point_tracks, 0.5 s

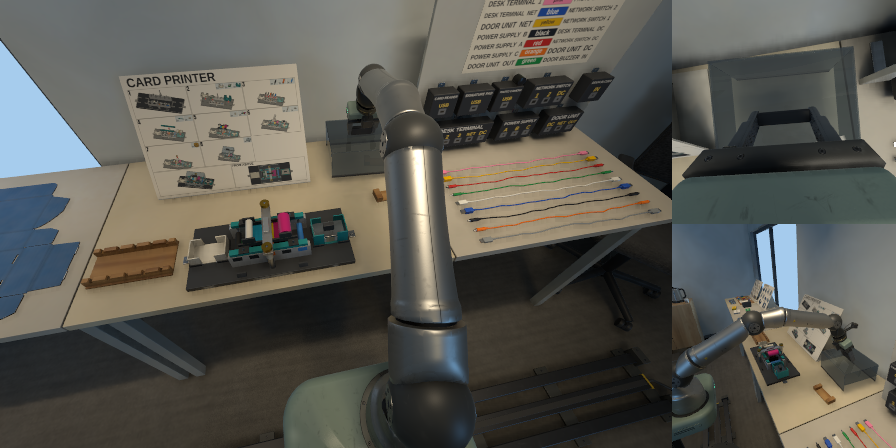R 85 -315 950, -5 24 97, 99 -10 7, 70. Base. Head -11 50. Camera 671, 0 -64 -77
0: (365.9, 105.4, 0.834)
1: (347.1, 129.4, 0.947)
2: (373.6, 127.5, 0.953)
base: (0.000, 0.000, 0.000)
head: (-0.200, 0.880)

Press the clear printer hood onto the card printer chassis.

0: (367.4, 105.2, 0.721)
1: (347.3, 132.4, 0.834)
2: (373.9, 130.2, 0.840)
